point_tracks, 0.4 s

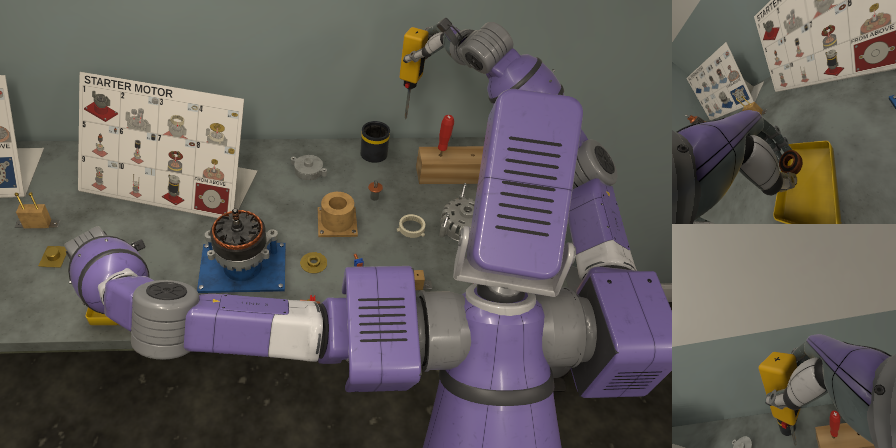R 166 -357 1327, -65 25 71, 30 -78 55, 34, tips 24 28 127, 21 79 127, 3 75 128, -13 71 123. L -484 109 1338, -2 68 73, 52 63 -57, 25, tips 15 -25 124, 24 -68 126, 6 -62 125, -10 -43 55. Base. Camera 1151, 2 -68 -73
0: (459.5, 25.7, 1.242)
1: (411.0, 61.1, 1.312)
2: (417.0, 44.8, 1.342)
3: (0.024, 0.028, 0.127)
4: (0.021, 0.079, 0.127)
5: (0.003, 0.075, 0.128)
6: (-0.013, 0.071, 0.123)
10: (91.5, 236.7, 1.251)
11: (109.6, 281.7, 1.326)
12: (102.9, 267.3, 1.351)
13: (0.015, -0.025, 0.124)
14: (0.024, -0.068, 0.126)
15: (0.006, -0.062, 0.125)
16: (-0.010, -0.043, 0.055)
base: (0.000, 0.000, 0.000)

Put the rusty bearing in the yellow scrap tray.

0: (459.7, 25.4, 1.241)
1: (412.0, 58.6, 1.316)
2: (416.4, 46.7, 1.338)
3: (0.019, 0.067, 0.111)
4: (0.021, 0.062, 0.124)
5: (0.004, 0.062, 0.124)
6: (-0.012, 0.061, 0.121)
10: (98.1, 252.8, 1.282)
11: (114.3, 293.4, 1.361)
12: (110.0, 284.0, 1.378)
13: (0.018, -0.040, 0.120)
14: (0.022, -0.052, 0.121)
15: (0.007, -0.061, 0.124)
16: (-0.010, -0.042, 0.056)
